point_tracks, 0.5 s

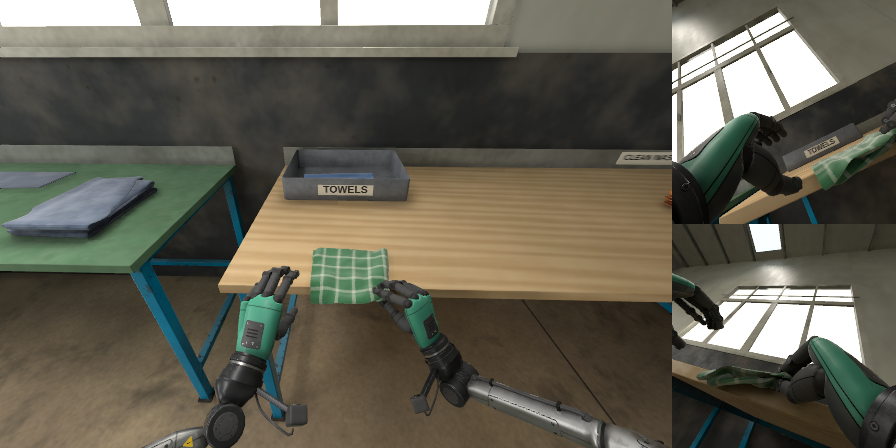R 97 150 571, -66 -34 67, -1 -89 -46, 0, tips 15 37 125, 22 51 126, 5 51 126, -13 47 122, -28 49 109. L -87 139 520, 28 -21 94, -1 97 22, 67, tips 15 -6 125, 21 -88 125, 4 -88 125, -13 -88 122, -27 -88 110. Base. Head 0 20. Camera 444, 0 -85 -53
0: (427.9, 324.2, 0.490)
1: (378.6, 294.8, 0.575)
2: (379.2, 287.8, 0.566)
3: (0.015, 0.037, 0.125)
4: (0.022, 0.051, 0.126)
5: (0.005, 0.051, 0.126)
6: (-0.013, 0.047, 0.122)
7: (-0.028, 0.049, 0.109)
10: (257.9, 327.9, 0.408)
11: (292.1, 311.9, 0.530)
12: (290.9, 272.4, 0.510)
13: (0.015, -0.006, 0.125)
14: (0.021, -0.088, 0.125)
15: (0.004, -0.088, 0.125)
16: (-0.013, -0.088, 0.122)
17: (-0.027, -0.088, 0.110)
base: (0.000, 0.000, 0.000)
head: (0.001, 0.352)

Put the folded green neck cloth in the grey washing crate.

0: (427.9, 324.3, 0.490)
1: (378.7, 294.9, 0.576)
2: (379.3, 287.9, 0.567)
3: (0.020, 0.077, 0.103)
4: (0.018, 0.027, 0.114)
5: (0.005, 0.038, 0.119)
10: (266.4, 345.2, 0.448)
11: (302.8, 319.3, 0.566)
12: (301.1, 286.1, 0.534)
16: (-0.012, -0.088, 0.122)
17: (-0.028, -0.090, 0.109)
head: (0.001, 0.354)
